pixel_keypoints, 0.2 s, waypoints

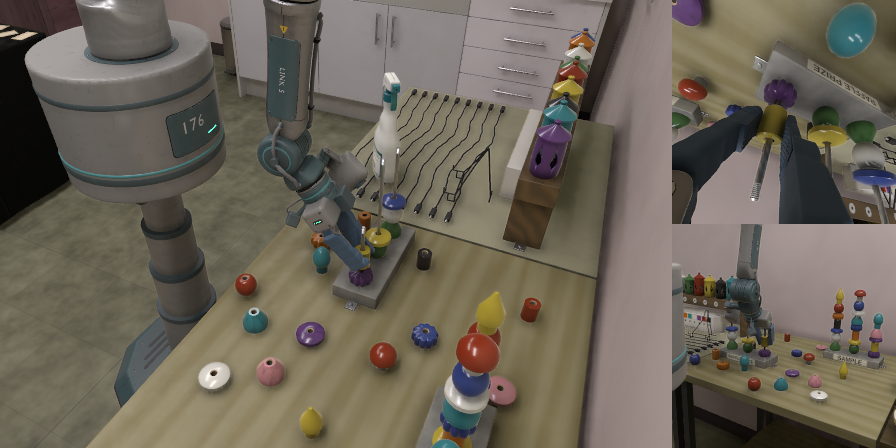R 53 51 956, 56 72 40, 24 -61 76, 28. Base. Camera 731, 0 -78 -62

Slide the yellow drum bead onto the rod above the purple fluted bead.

R491478510523563505529533513 B500500500
